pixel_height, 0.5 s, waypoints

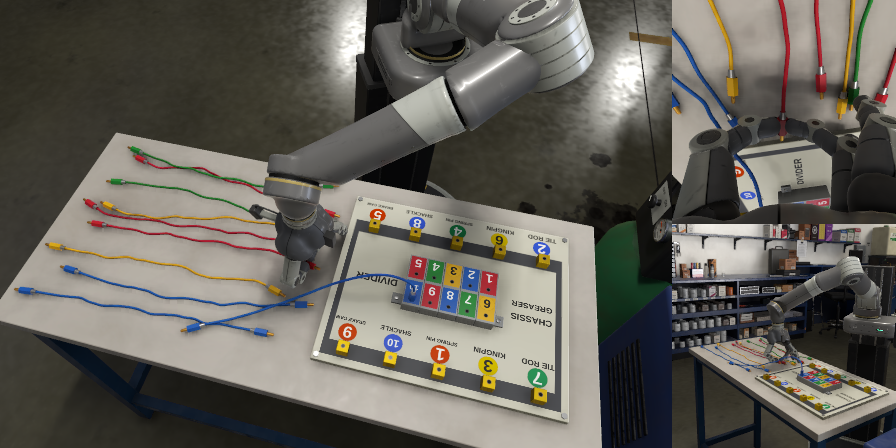R -60 882 508, 2 100 4, 43 -5 90, 5, tips 0 -17 158, 30 98 175, 0 11 161, -30 101 174. Base. Camera 919, 0 83 56, 100 0 0

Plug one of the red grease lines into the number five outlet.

R312247089510478521495t500511494i500506497m500483489r500503498 B500500500
